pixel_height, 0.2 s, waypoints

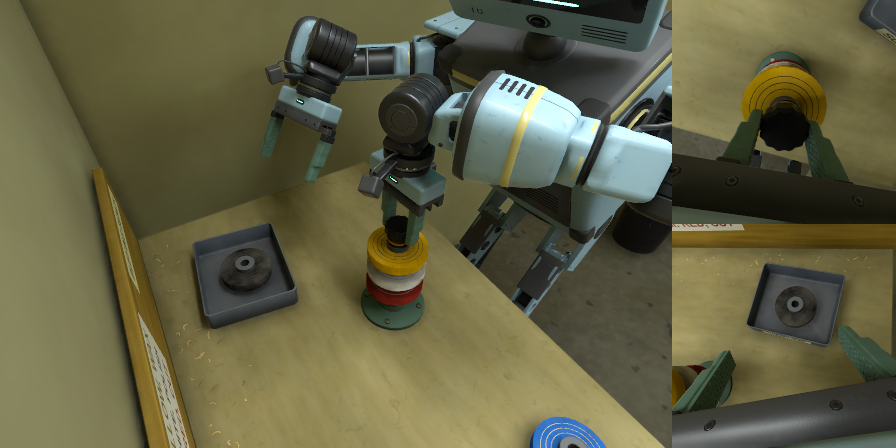R -99 445 646, -39 82 -42, -72 1 69, 110. L 88 477 503, -1 100 0, -57 -1 82, 45. Camera 675, -2 68 73, 100 3 0

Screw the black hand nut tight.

R287161230500500500500 L398227198499557500489
